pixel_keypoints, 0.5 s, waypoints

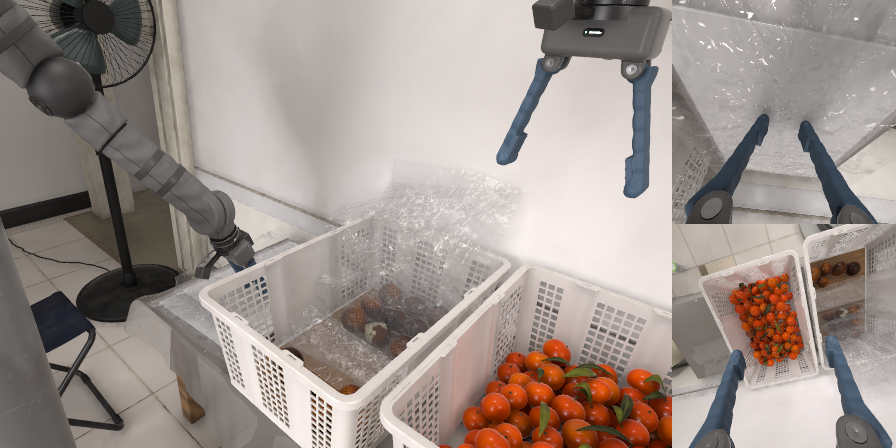R 259 -63 483, -3 91 42, -68 -33 66, 124. L -199 151 1057, 25 70 66, -75 -30 60, 48. Camera 624, 3 -91 -42

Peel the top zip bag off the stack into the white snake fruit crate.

R757245500 L399544501414588491421595513
